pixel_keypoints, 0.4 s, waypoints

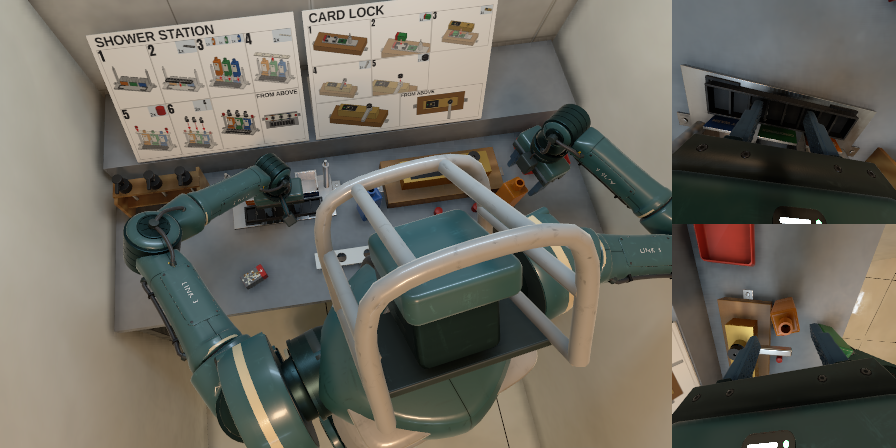R 418 -107 1022, 2 34 94, 45 84 -31, 70. L -132 -38 1147, 0 34 94, -99 15 -5, 58. Base. Camera 1089, 0 -35 -94

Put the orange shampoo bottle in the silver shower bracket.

R707388500674403500697452500 L422452424414486432447479432 B499500500
